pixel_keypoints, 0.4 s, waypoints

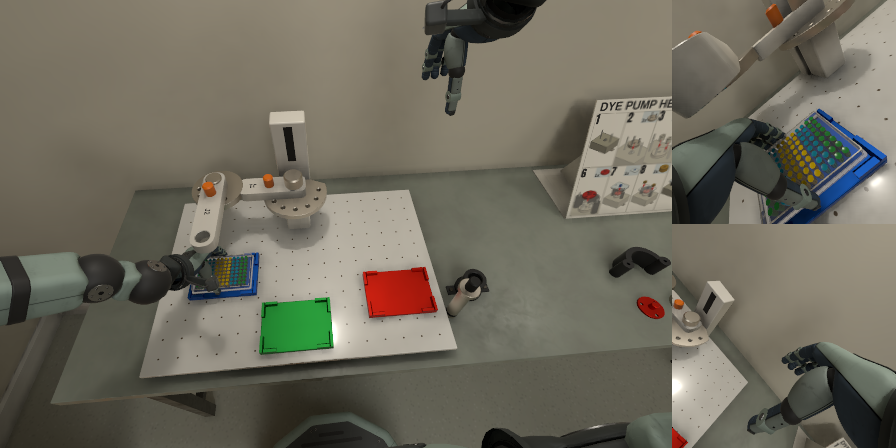R 144 -188 436, 0 60 80, -13 -79 60, 77, tips 13 -6 104, 18 83 106, 3 85 105, -10 85 102. L -259 105 700, 23 54 81, 9 82 -57, 77, tips 12 6 104, 18 -83 105, 3 -84 105, -10 -84 102. Base. Head -6 53. Camera 652, 0 -60 -80

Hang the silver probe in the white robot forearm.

R646252583627397594604357540t500518500i500483500m500482500r500482500 L345533462378599473382549462t500479502i499512502m500506501r500504501 B500500500
